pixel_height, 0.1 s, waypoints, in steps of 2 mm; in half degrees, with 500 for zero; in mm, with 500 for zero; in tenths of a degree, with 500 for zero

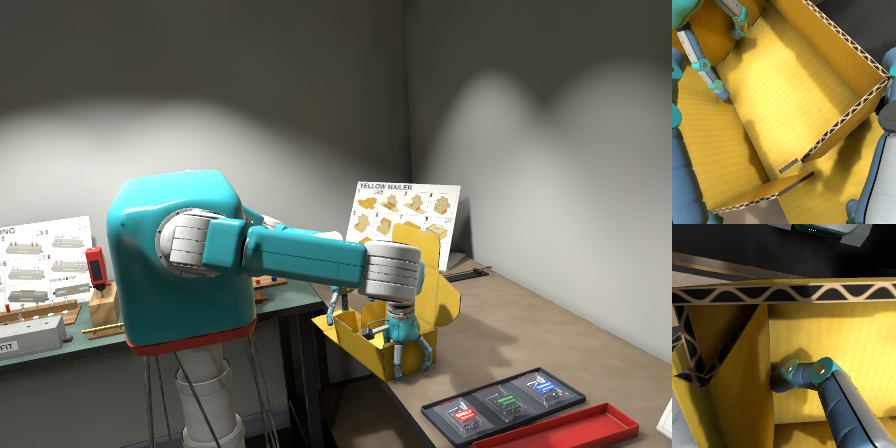R 99 627 1076, -2 100 6, 29 -5 95, 123, tips 0 -46 123, -6 0 111, 0 90 112, -49 0 123. L 16 574 1238, 35 72 -60, -87 0 -50, 126, tips 0 87 114, 86 0 115, 0 -94 111, -88 0 113. Base. Camera 1461, -2 26 97, 100 8 0

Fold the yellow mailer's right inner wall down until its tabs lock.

R401369410501498502499t500501501i499500499m500501500r512500501 L361315443500501500500t500493504i492500505m500495496r507500505 B500500499
